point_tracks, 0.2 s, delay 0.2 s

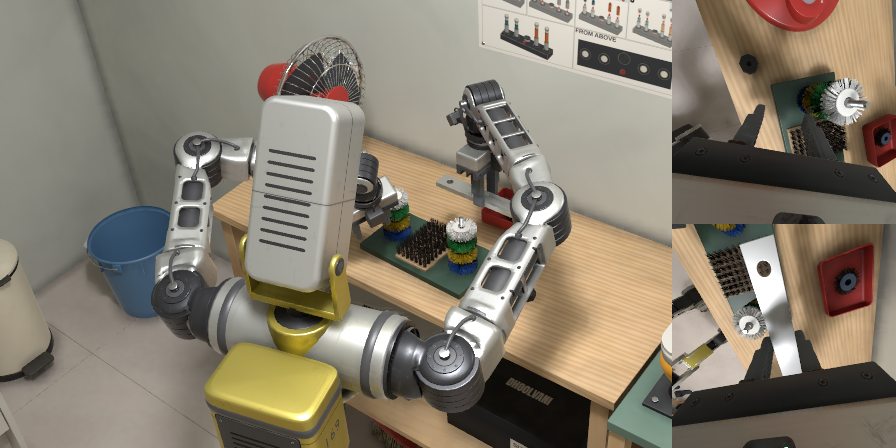R 283 -56 1765, 12 78 61, 68 -51 52, 31. L 71 3 1851, 13 46 88, 89 -45 10, 52. Base. Camera 1247, -11 -78 -62
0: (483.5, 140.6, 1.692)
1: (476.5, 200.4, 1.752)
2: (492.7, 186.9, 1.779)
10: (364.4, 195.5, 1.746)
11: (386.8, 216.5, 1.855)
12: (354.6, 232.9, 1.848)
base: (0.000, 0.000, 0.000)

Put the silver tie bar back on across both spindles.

0: (429.4, 136.9, 1.719)
1: (429.4, 191.8, 1.787)
2: (436.0, 186.6, 1.798)
10: (344.1, 182.9, 1.781)
11: (355.4, 207.3, 1.895)
12: (346.9, 235.6, 1.854)
